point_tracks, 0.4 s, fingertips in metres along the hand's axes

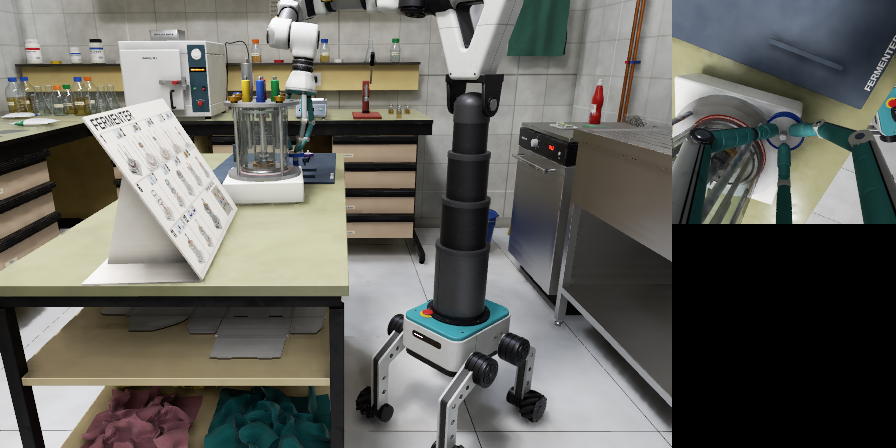R -112 -215 1403, -10 98 17, 98 13 -15, 16, tips 0 -14 199, 12 7 199, -14 8 200. Base. Camera 1157, 0 -95 -30
0: (298.7, 102.0, 1.383)
1: (288.6, 145.2, 1.406)
2: (301.0, 146.6, 1.401)
3 thumb: (0.000, -0.014, 0.199)
4 index: (0.012, 0.007, 0.199)
5 middle: (-0.014, 0.008, 0.200)
base: (0.000, 0.000, 0.000)

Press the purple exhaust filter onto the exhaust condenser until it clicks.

0: (298.8, 97.5, 1.383)
1: (288.1, 140.8, 1.406)
2: (301.7, 142.2, 1.400)
3 thumb: (0.000, -0.016, 0.199)
4 index: (0.013, 0.008, 0.199)
5 middle: (-0.013, 0.008, 0.200)
